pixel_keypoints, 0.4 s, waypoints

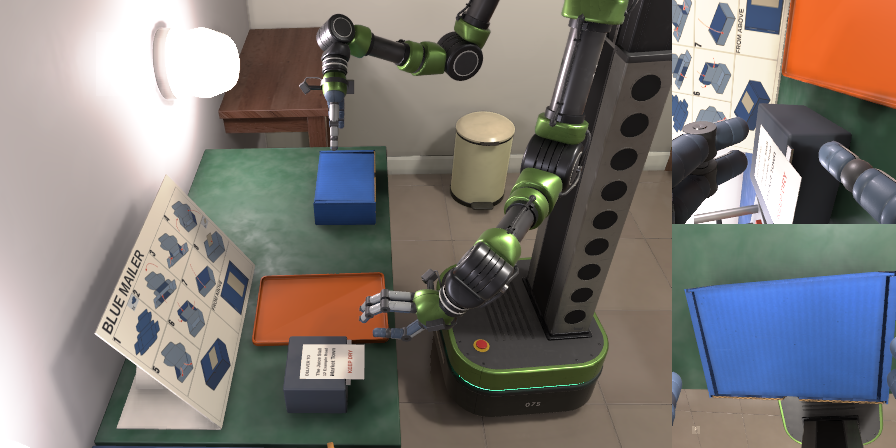R -1 -225 1480, 1 87 50, 4 -50 87, 126, tips 0 -75 146, 12 74 147, -12 74 147. L 71 183 1110, -91 26 33, 41 67 61, 44, tips 0 31 145, 12 -30 147, -12 -30 147. Base. Camera 953, -5 -77 -64

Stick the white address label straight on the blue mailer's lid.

R498292500t500500500i500500500m500500500 L612668457554709455539675452t500500500i500500500m500500500 B500500500
